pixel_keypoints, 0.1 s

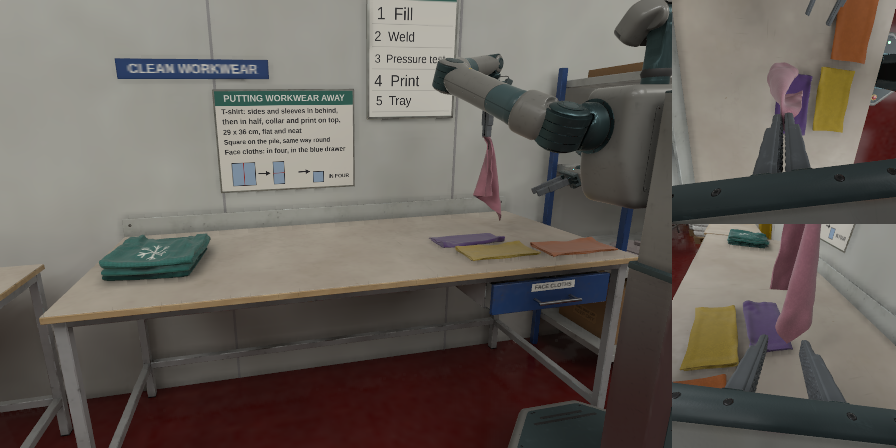R 813 -131 1653, -89 41 20, 11 -24 96, 46. L 598 -358 1625, 2 97 24, 43 21 -88, 4. Base. Camera 1285, -2 -97 -24

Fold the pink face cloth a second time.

R729431500 L651317500652364497645364503 B500500500
